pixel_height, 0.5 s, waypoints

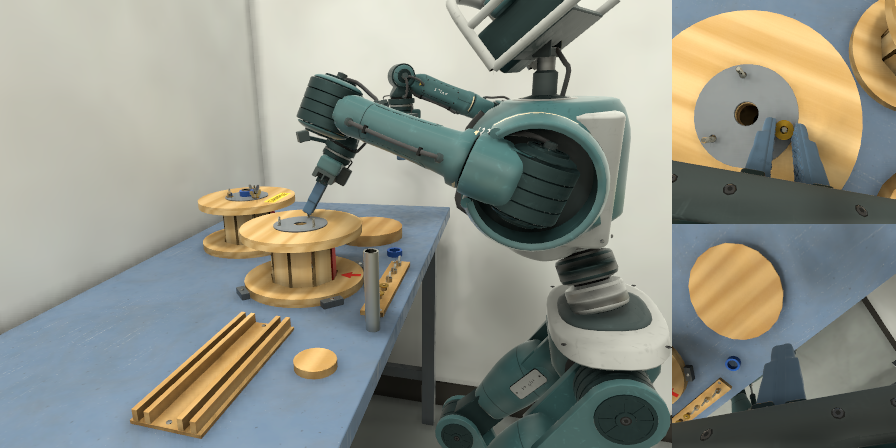R 170 205 1354, 0 100 0, 73 0 68, 0. L -69 265 1060, -50 87 -3, 13 10 99, 18. Base. Camera 424, -1 28 96, 100 5 0

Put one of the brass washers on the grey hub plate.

R401155218 L309209153500500500510 B500500500
